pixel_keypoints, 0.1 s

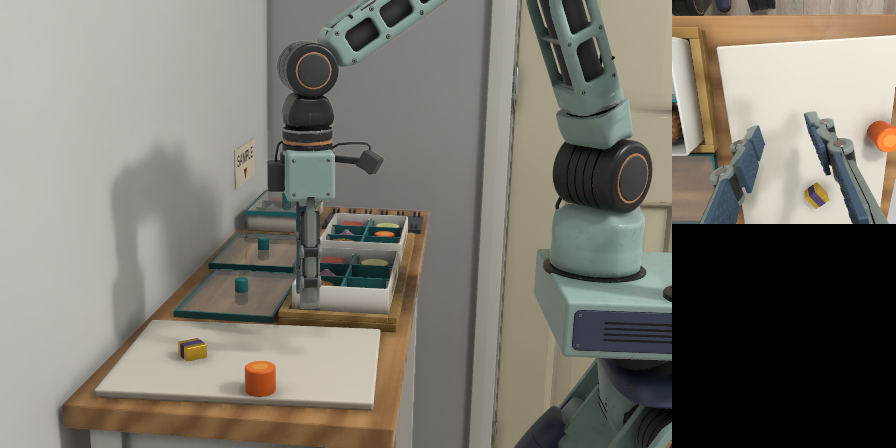R -37 79 1174, -1 97 24, 12 24 -96, 49. Base. Camera 459, 1 -97 -24

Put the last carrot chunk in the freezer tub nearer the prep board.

R454471455456597458454623455
